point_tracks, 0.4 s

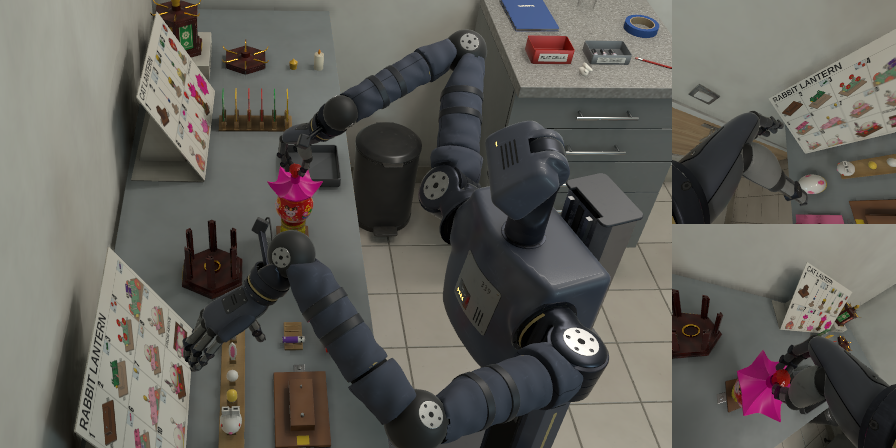R -93 -128 1900, -5 73 68, -80 -44 41, 20, tips 15 29 124, 23 63 125, 6 64 126, -10 43 56, -22 42 51. L -182 200 1369, -6 73 68, 93 -20 30, 96, tips 15 12 123, 21 -106 124, 4 -106 125, -13 -107 122, -28 -104 102. Base. Camera 1429, 6 -73 -68
0: (295.4, 124.8, 1.818)
1: (301.2, 170.7, 1.892)
2: (287.6, 163.6, 1.908)
3: (0.015, 0.029, 0.124)
4: (0.023, 0.063, 0.125)
5: (0.006, 0.064, 0.126)
6: (-0.010, 0.043, 0.056)
7: (-0.022, 0.042, 0.051)
10: (222.6, 294.8, 1.287)
11: (258.8, 335.2, 1.386)
12: (190.5, 352.3, 1.351)
13: (0.015, 0.012, 0.123)
14: (0.021, -0.106, 0.124)
15: (0.004, -0.106, 0.125)
16: (-0.013, -0.107, 0.122)
17: (-0.028, -0.104, 0.102)
base: (0.000, 0.000, 0.000)

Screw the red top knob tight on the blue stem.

0: (295.2, 125.1, 1.819)
1: (294.2, 171.0, 1.891)
2: (293.8, 164.2, 1.909)
3: (0.017, 0.041, 0.121)
4: (0.023, 0.058, 0.124)
5: (0.006, 0.058, 0.123)
10: (222.1, 295.5, 1.287)
11: (258.4, 335.8, 1.385)
12: (190.1, 353.0, 1.351)
